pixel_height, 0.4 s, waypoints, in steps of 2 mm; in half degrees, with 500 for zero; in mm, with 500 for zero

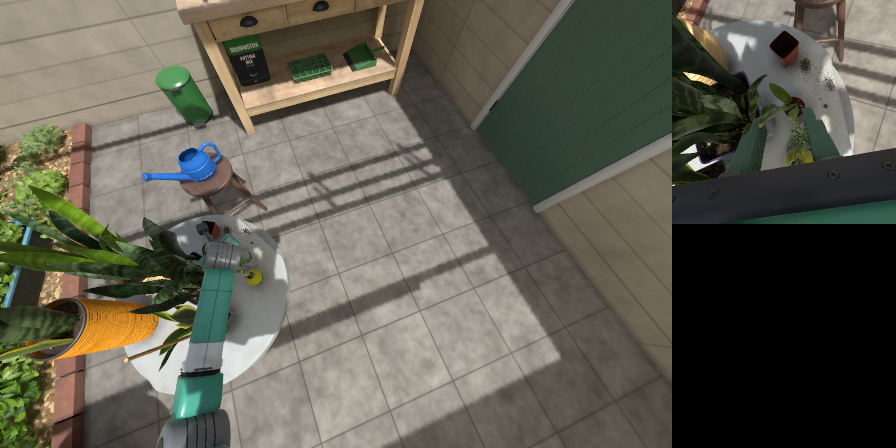R -387 721 193, -49 81 32, 62 6 78, 41. Camera 1528, 0 93 36, 100 0 0

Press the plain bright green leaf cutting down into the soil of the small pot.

R216247404
